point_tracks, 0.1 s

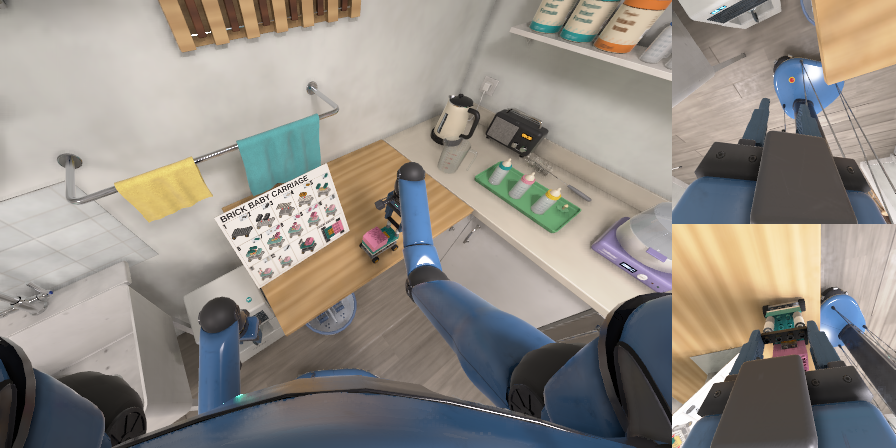R 216 -10 878, 0 60 80, 56 67 -49, 63. L -246 326 690, 0 59 80, 100 -4 3, 40. Base. Head -3 54. Camera 840, 0 -59 -80
0: (401.7, 198.0, 0.782)
1: (386.7, 213.0, 0.898)
2: (402.2, 228.1, 0.858)
10: (235.1, 326.2, 0.594)
11: (259.7, 336.0, 0.691)
12: (238.4, 337.3, 0.689)
base: (0.000, 0.000, 0.000)
head: (-0.055, 0.935)

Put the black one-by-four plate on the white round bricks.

0: (402.9, 199.0, 0.779)
1: (388.5, 214.7, 0.894)
2: (402.3, 228.1, 0.858)
10: (235.1, 326.3, 0.594)
11: (259.7, 336.1, 0.691)
12: (238.4, 337.3, 0.689)
